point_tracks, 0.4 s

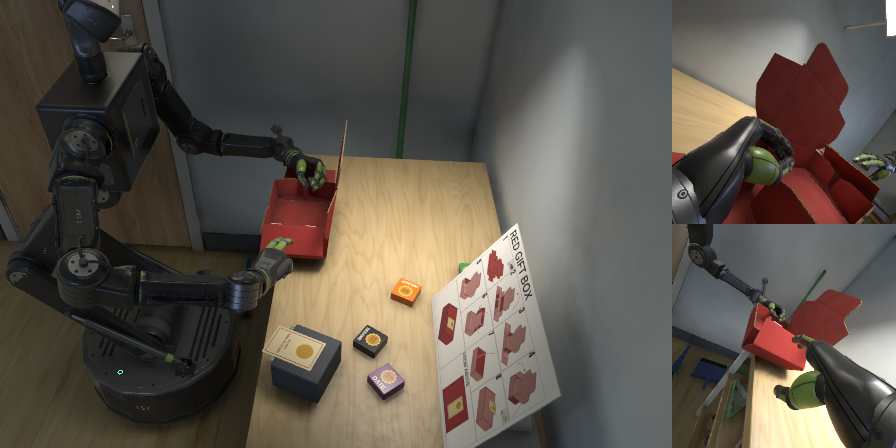R -147 123 1397, 11 42 90, 31 -87 37, 83, tips 15 39 124, 25 135 106, 4 139 114, -10 38 59, -21 38 55. L -77 -107 1666, -5 76 -64, -96 14 25, 0, tips 18 -44 122, 24 -58 125, 7 -60 125, -10 -41 65, -22 -40 59. Base. Camera 1888, 2 -74 -67
0: (261.1, 255.9, 1.289)
1: (264.8, 294.9, 1.378)
2: (280.2, 255.3, 1.416)
3: (0.015, 0.039, 0.124)
4: (0.025, 0.135, 0.106)
5: (0.004, 0.139, 0.114)
6: (-0.010, 0.038, 0.059)
7: (-0.021, 0.038, 0.055)
10: (311.0, 155.5, 1.743)
11: (304.3, 185.5, 1.668)
12: (311.0, 184.4, 1.663)
13: (0.018, -0.044, 0.122)
14: (0.024, -0.058, 0.125)
15: (0.007, -0.060, 0.125)
16: (-0.010, -0.041, 0.065)
17: (-0.022, -0.040, 0.059)
base: (0.000, 0.000, 0.000)

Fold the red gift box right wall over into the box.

0: (268.8, 250.7, 1.330)
1: (273.4, 285.3, 1.427)
2: (285.8, 245.4, 1.458)
4: (0.025, 0.135, 0.107)
5: (0.004, 0.139, 0.115)
7: (-0.021, 0.038, 0.056)
10: (310.0, 159.2, 1.749)
11: (302.0, 189.1, 1.674)
12: (311.4, 187.6, 1.668)
13: (0.015, -0.036, 0.124)
14: (0.024, -0.059, 0.125)
15: (0.006, -0.059, 0.125)
17: (-0.021, -0.040, 0.059)
